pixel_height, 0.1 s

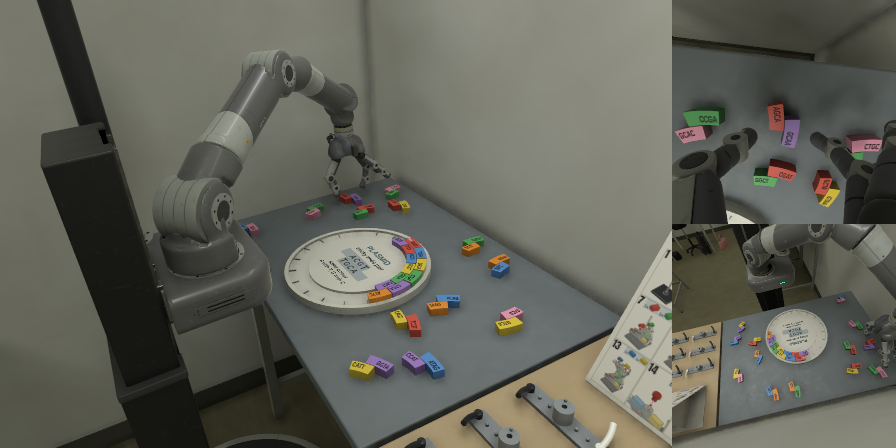R -15 661 1507, 2 100 1, 88 -2 48, 71, tips 0 -48 176, 30 125 157, 0 46 178, -30 125 157. Base. Camera 720, -4 47 88, 100 9 0

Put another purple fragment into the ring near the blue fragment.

R349186053501501501501t500500500i500500500m500500500r500500500
